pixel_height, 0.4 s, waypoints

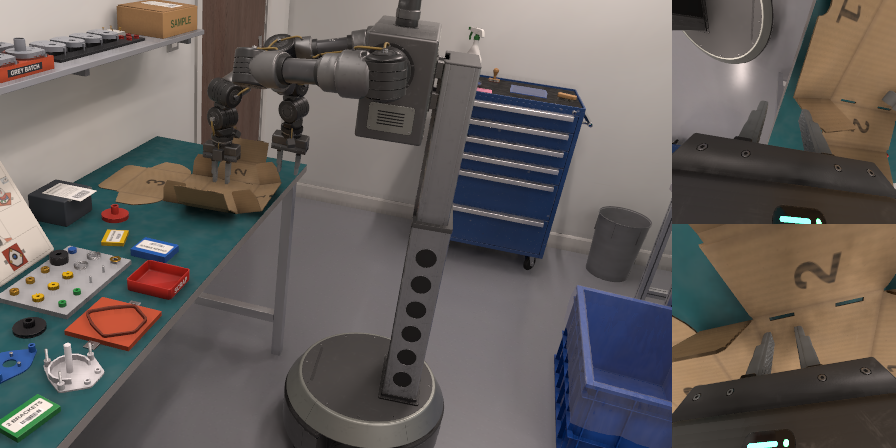R -293 776 1845, 0 100 0, 99 0 -17, 30. L -80 718 1842, -3 99 11, -98 -5 18, 45. Base. Camera 791, 5 44 90, 99 -11 0

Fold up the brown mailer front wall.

R220180006500500500501 L275162087501499501501 B500500500
